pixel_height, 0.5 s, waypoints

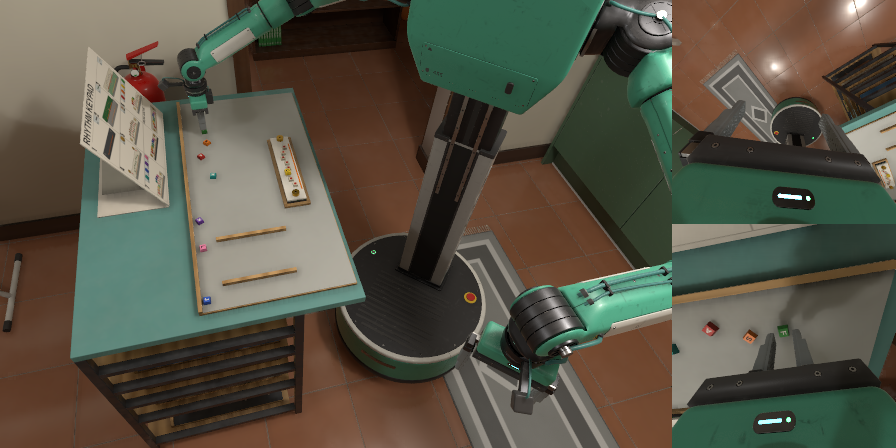R -362 1014 1210, 0 100 0, -29 0 96, 25. L 313 759 296, 1 100 0, -87 0 48, 110. Base. Camera 1063, 5 78 63, 100 -6 0

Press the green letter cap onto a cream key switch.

R202124038 L494379303 B500500500
